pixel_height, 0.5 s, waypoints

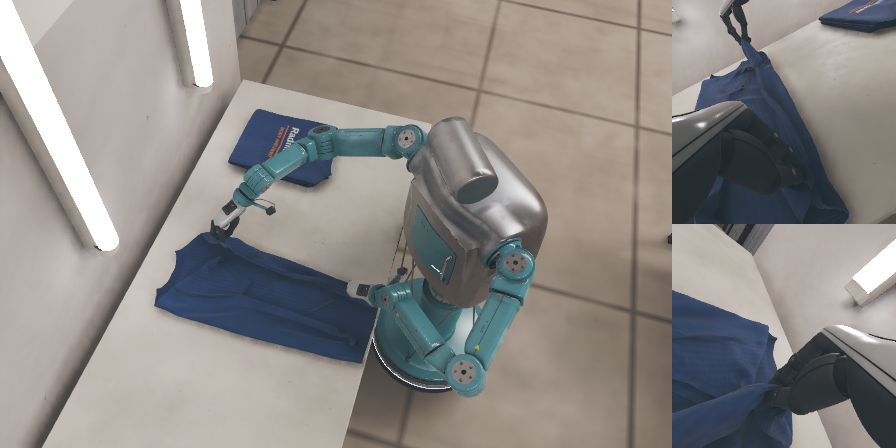R -276 1611 1043, -17 98 -11, -82 -20 -54, 0, tips 15 37 125, 21 51 126, 7 51 125. L 142 1672 889, 9 95 31, 96 0 -28, 0, tips 15 -35 125, 21 -50 125, 8 -49 125. Base. Camera 1726, 3 83 56, 100 -4 0

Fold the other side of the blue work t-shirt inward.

R223235116500500500500t505542477i497473485m498489494 L360292055500500500500t505459478i497526485m497511494 B498498500
